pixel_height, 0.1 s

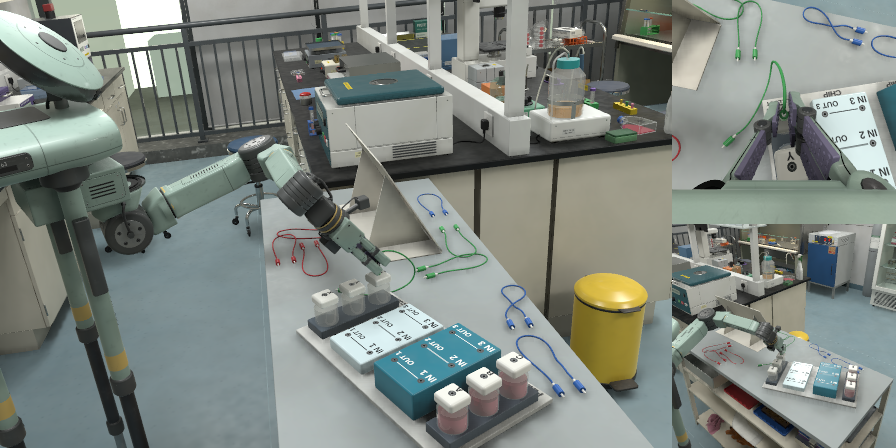R 36 623 1182, 58 78 24, 38 0 -92, 11. Base. Camera 750, -3 41 91, 100 8 0

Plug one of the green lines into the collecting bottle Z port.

R376265116500500502495 B500500500
